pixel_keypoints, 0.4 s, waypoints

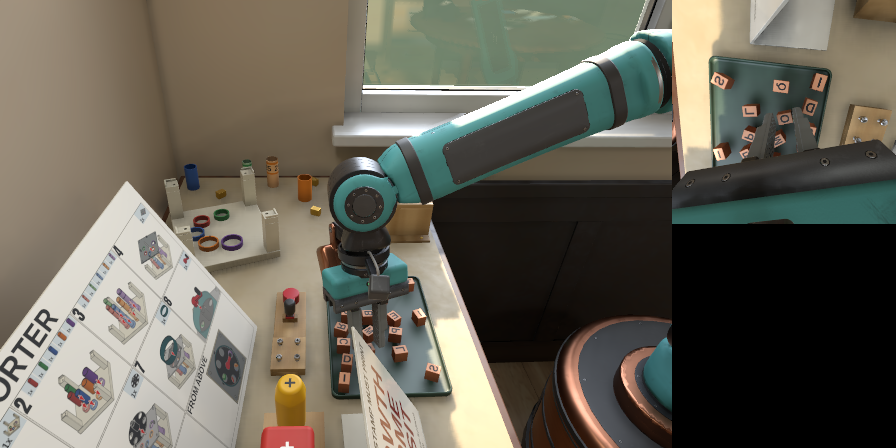R 47 170 699, 7 93 36, -92 20 -33, 24. Camera 572, 3 -83 -56

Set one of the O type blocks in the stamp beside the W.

R527576508
